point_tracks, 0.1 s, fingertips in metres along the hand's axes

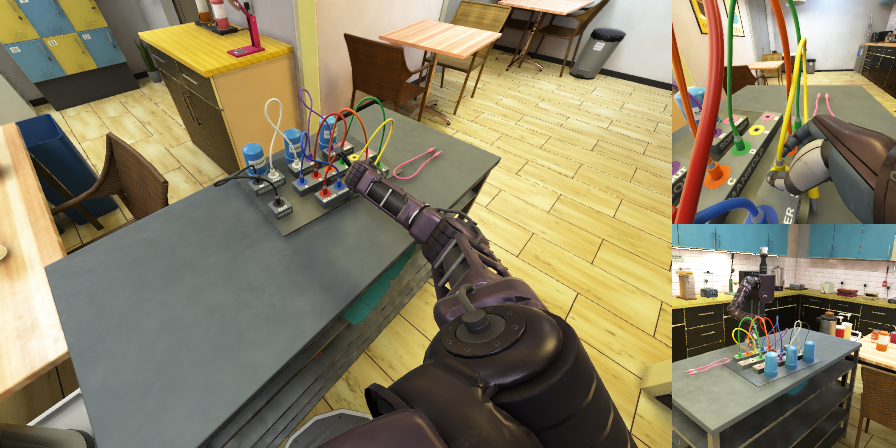R 53 -158 819, -42 5 91, 79 -48 39, 11, tips 13 23 105, 13 56 105, 5 37 61, -8 34 54, -18 32 49. Base. Head -36 49. Camera 583, 0 -66 -75
0: (374.1, 161.2, 0.710)
1: (348.5, 173.3, 0.813)
2: (356.2, 169.2, 0.825)
3 thumb: (0.013, 0.023, 0.105)
4 index: (0.013, 0.056, 0.105)
5 middle: (0.005, 0.037, 0.061)
6 ring: (-0.008, 0.034, 0.054)
7 little: (-0.018, 0.032, 0.049)
base: (0.000, 0.000, 0.000)
head: (-0.621, 0.851)

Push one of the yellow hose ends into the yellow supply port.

0: (374.6, 160.1, 0.709)
1: (348.6, 172.9, 0.811)
2: (356.4, 168.9, 0.824)
4 index: (0.012, 0.056, 0.105)
5 middle: (0.005, 0.037, 0.063)
6 ring: (-0.008, 0.034, 0.055)
7 little: (-0.018, 0.033, 0.049)
